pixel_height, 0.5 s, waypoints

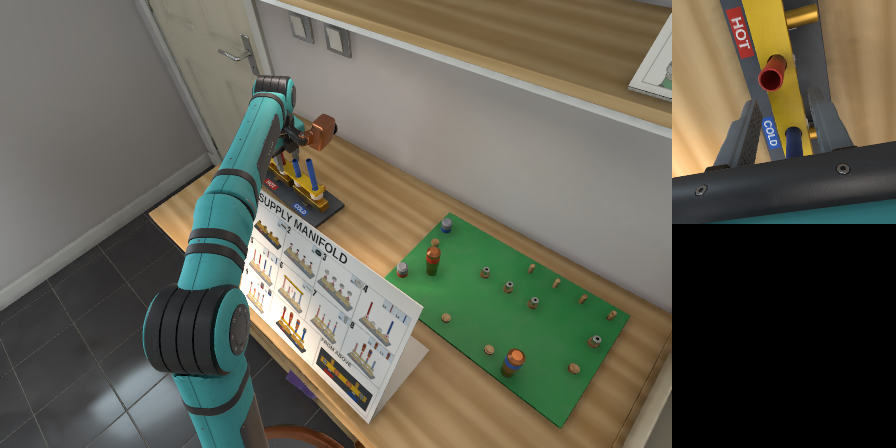R -222 715 799, -9 99 11, 75 0 66, 42. Base. Camera 833, -10 78 62, 99 13 0

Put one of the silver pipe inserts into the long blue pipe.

R294142188500499500484
